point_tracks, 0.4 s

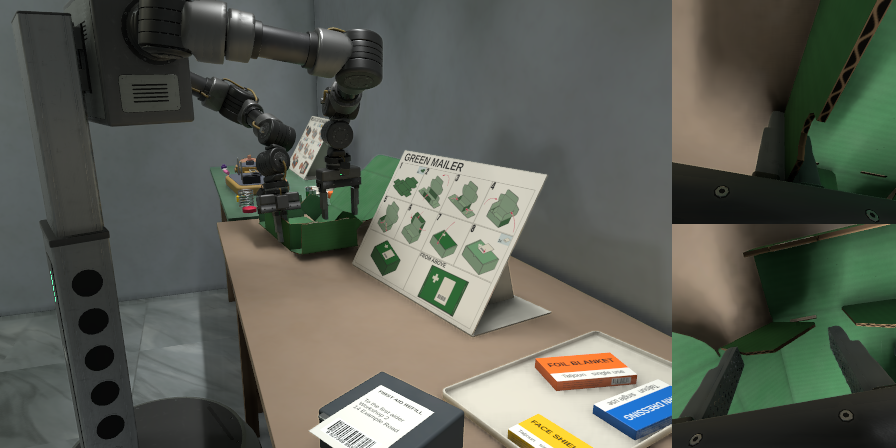R 11 -31 1374, 4 96 27, -91 15 -39, 76. L -145 38 1399, 13 99 1, 91 -12 38, 2. Base. Camera 1200, -2 -96 -26
0: (337.2, 167.1, 1.341)
1: (354.9, 208.9, 1.393)
2: (322.6, 213.9, 1.355)
10: (276.2, 193.3, 1.398)
11: (285.9, 236.3, 1.403)
12: (278.1, 237.4, 1.395)
base: (0.000, 0.000, 0.000)

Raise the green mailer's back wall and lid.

0: (329.2, 169.1, 1.333)
1: (346.1, 211.6, 1.384)
2: (314.3, 215.9, 1.347)
10: (277.2, 195.7, 1.402)
11: (286.8, 238.5, 1.408)
12: (279.9, 239.6, 1.399)
